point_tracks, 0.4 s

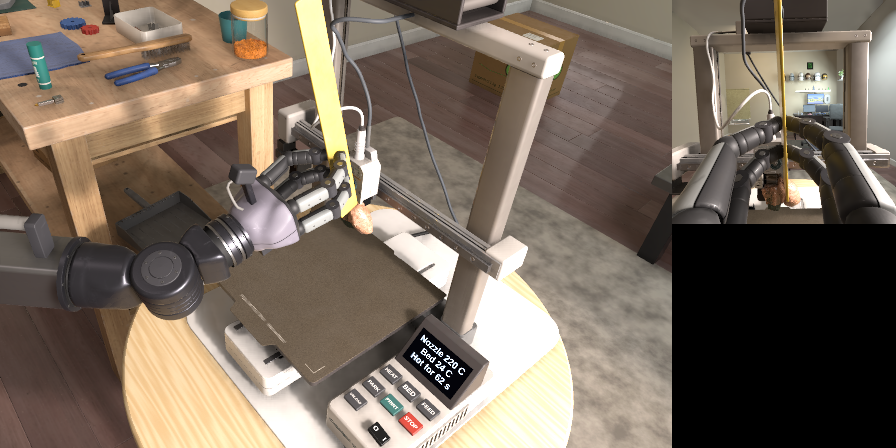R 0 -71 712, 76 -55 35, 64 52 -57, 0, tips 19 -6 145, 18 5 145, -18 6 145, -18 -6 145. Camera 603, 6 -77 -63
0: (258.8, 218.5, 0.670)
1: (330.0, 163.0, 0.718)
2: (340.1, 170.3, 0.706)
3: (0.019, -0.006, 0.145)
4: (0.018, 0.005, 0.145)
5: (-0.018, 0.006, 0.145)
6: (-0.018, -0.006, 0.145)

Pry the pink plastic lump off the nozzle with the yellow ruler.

0: (259.4, 220.1, 0.673)
1: (330.6, 167.1, 0.724)
2: (340.7, 174.3, 0.712)
3: (0.018, 0.026, 0.122)
4: (0.017, -0.040, 0.107)
5: (-0.018, -0.040, 0.104)
6: (-0.019, 0.039, 0.106)
